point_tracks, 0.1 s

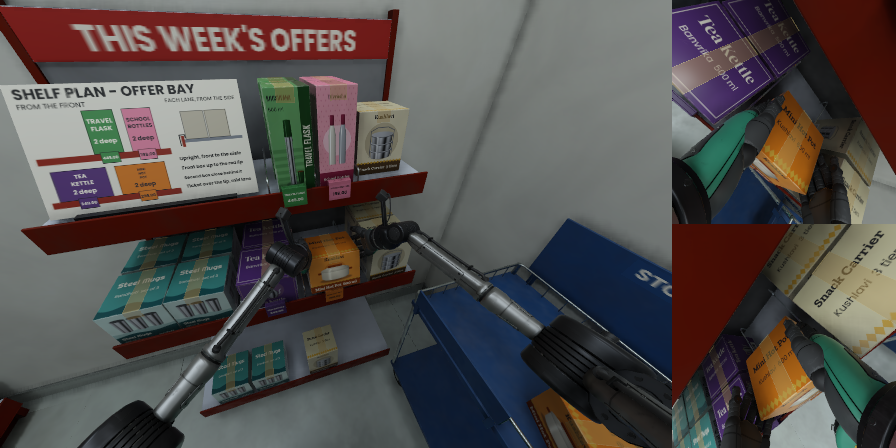R 4 60 681, -93 25 26, 28 7 96, 31, tips 55 104 74, 27 145 95, 5 155 100, -17 146 96, -40 123 85. L -30 71 666, 73 -7 68, 64 -26 -72, 29, tips 56 -104 74, 27 -143 98, 4 -154 102, -17 -145 97, -39 -123 84. Base. Head 0 36. Camera 1428, 0 -79 -61
0: (374.9, 233.4, 0.650)
1: (333.8, 242.9, 0.657)
2: (338.5, 242.6, 0.705)
3: (0.055, 0.104, 0.074)
4: (0.027, 0.145, 0.095)
5: (0.005, 0.155, 0.100)
6: (-0.017, 0.146, 0.096)
7: (-0.040, 0.123, 0.085)
10: (289.9, 253.4, 0.585)
11: (330.2, 245.2, 0.648)
12: (320.1, 248.3, 0.684)
13: (0.056, -0.104, 0.074)
14: (0.027, -0.143, 0.098)
15: (0.004, -0.154, 0.102)
16: (-0.017, -0.145, 0.097)
17: (-0.039, -0.123, 0.084)
base: (0.000, 0.000, 0.000)
head: (0.001, 0.627)

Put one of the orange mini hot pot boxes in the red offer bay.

0: (371.5, 234.0, 0.648)
1: (330.3, 243.5, 0.654)
2: (335.0, 243.3, 0.701)
3: (0.056, 0.104, 0.074)
4: (0.027, 0.143, 0.097)
5: (0.005, 0.153, 0.102)
6: (-0.018, 0.144, 0.097)
7: (-0.040, 0.123, 0.084)
10: (293.2, 252.7, 0.588)
11: (333.0, 244.7, 0.651)
12: (323.0, 247.6, 0.686)
13: (0.055, -0.104, 0.074)
14: (0.027, -0.144, 0.096)
15: (0.005, -0.153, 0.103)
17: (-0.039, -0.123, 0.085)
base: (0.000, 0.000, -0.001)
